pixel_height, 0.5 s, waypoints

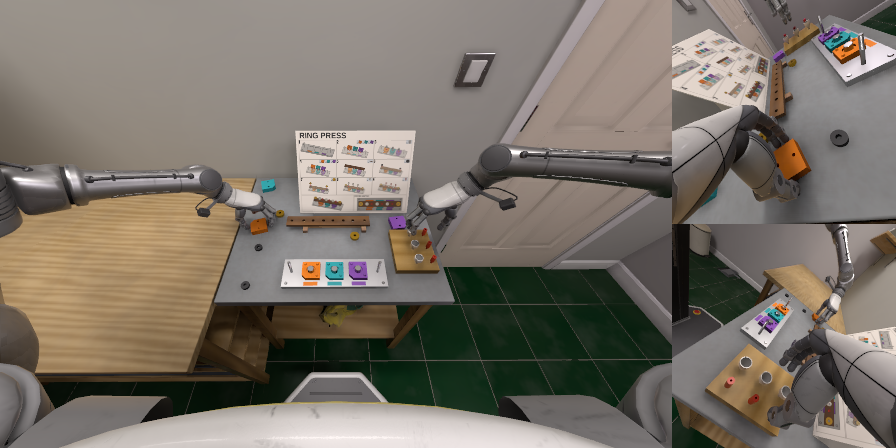R 264 503 406, 1 100 1, -100 1 -6, 64, tips 12 10 134, 25 91 135, 6 91 135, -11 43 71. L -266 587 491, -1 100 0, -96 -1 -29, 61, tips 12 -12 134, 26 -90 135, 7 -90 135, -11 -43 72. Base. Head 0 50. Camera 609, 0 77 64, 100 0 0

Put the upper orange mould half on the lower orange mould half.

R426227105500500500497t501502500i500498500m500499500r500500501 L257224020500500499499t500499500i500501500m500501500r500500500 B500500500
